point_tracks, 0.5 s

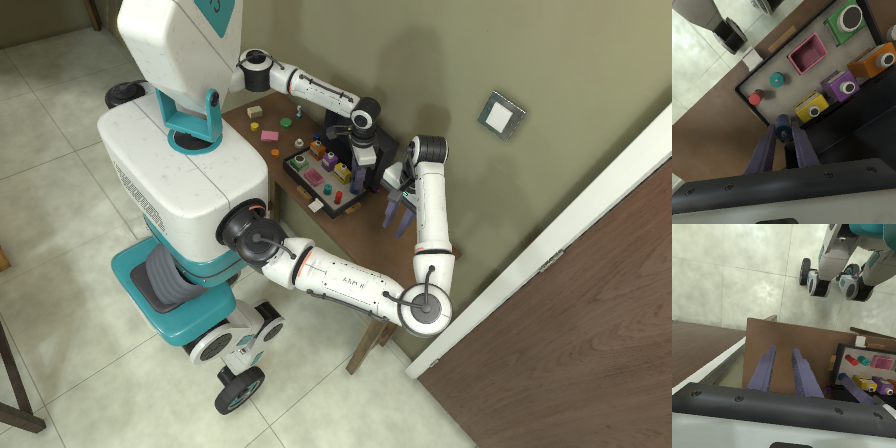R 141 8 985, -14 57 81, -66 -66 35, 30. L 63 -130 1219, -5 56 83, -20 -82 54, 29. Base. Camera 980, 14 -57 -81
0: (406.7, 195.6, 0.888)
1: (400.1, 233.3, 0.976)
2: (385.6, 219.7, 0.994)
10: (359.7, 151.6, 1.120)
11: (354.0, 173.7, 1.232)
12: (357.7, 185.9, 1.206)
base: (0.000, 0.000, 0.000)

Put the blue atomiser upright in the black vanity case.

0: (406.8, 195.6, 0.888)
1: (400.1, 233.2, 0.976)
2: (385.6, 219.7, 0.994)
10: (358.9, 155.2, 1.131)
11: (354.4, 180.3, 1.236)
12: (355.9, 185.4, 1.225)
